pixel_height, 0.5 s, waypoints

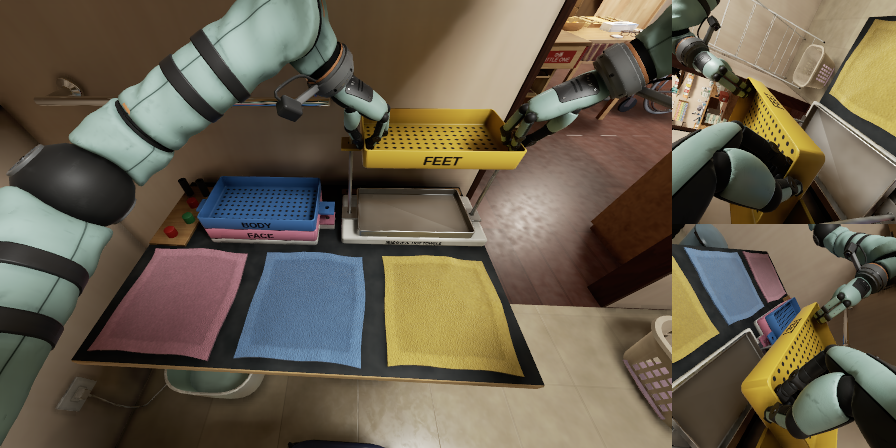R 295 225 368, 0 96 30, -100 -2 4, 0, tips 13 34 104, 18 43 106, 4 44 105. L 42 225 378, -1 95 30, -100 -2 4, 0, tips 13 -36 103, 18 -45 105, 5 -46 104. Base. Head 3 32. Camera 470, -1 75 66, 100 2 0

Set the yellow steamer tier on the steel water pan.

R485194133500500500501t506534478i497473483m500488493 L358193134500500500501t505469480i496526484m499510495 B500500500 E500499
